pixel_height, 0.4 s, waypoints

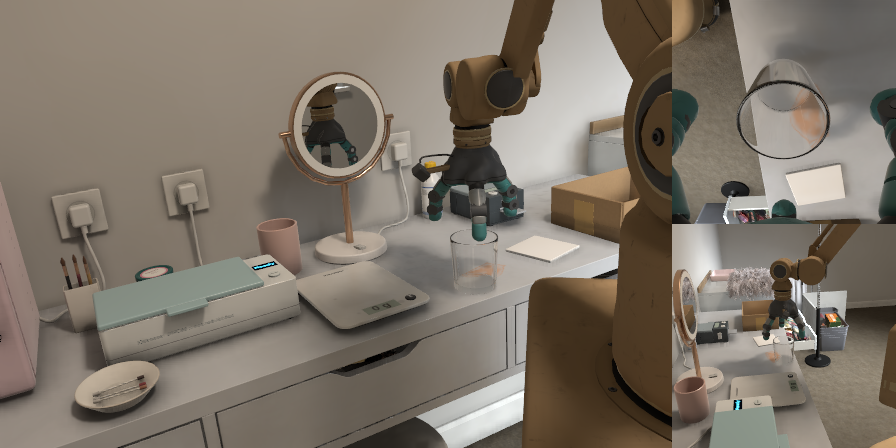R 203 296 899, 0 100 1, 13 -1 99, 124, tips 0 -72 120, 63 36 120, -63 36 120. Camera 425, -3 30 95, 99 10 0

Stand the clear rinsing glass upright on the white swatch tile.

R473217126499500500499t500501500i500499500m501499500
